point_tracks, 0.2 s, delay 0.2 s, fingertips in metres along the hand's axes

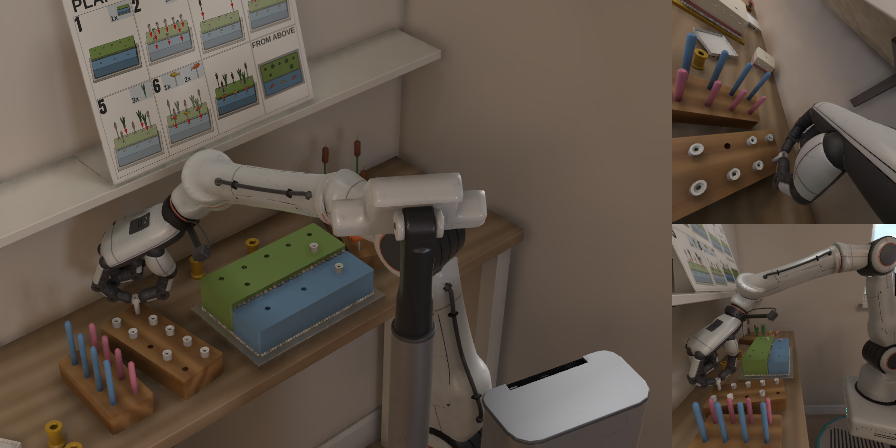R -345 132 1929, -7 74 67, -100 -1 -9, 0, tips 24 51 154, 26 81 156, 9 64 89, -14 60 80, -31 59 73. Base. Camera 1292, 0 -81 -58
0: (130.9, 249.7, 1.848)
1: (140.7, 299.8, 1.930)
2: (128.7, 299.7, 1.928)
3 thumb: (0.024, 0.051, 0.154)
4 index: (0.026, 0.081, 0.156)
5 middle: (0.009, 0.064, 0.089)
6 ring: (-0.014, 0.060, 0.080)
7 little: (-0.031, 0.059, 0.073)
base: (0.000, 0.000, 0.000)

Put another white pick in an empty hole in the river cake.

0: (151.8, 238.8, 1.816)
1: (157.0, 285.9, 1.904)
2: (145.1, 285.4, 1.902)
3 thumb: (0.025, 0.058, 0.151)
4 index: (0.027, 0.076, 0.153)
6 ring: (-0.014, 0.060, 0.079)
7 little: (-0.030, 0.059, 0.073)
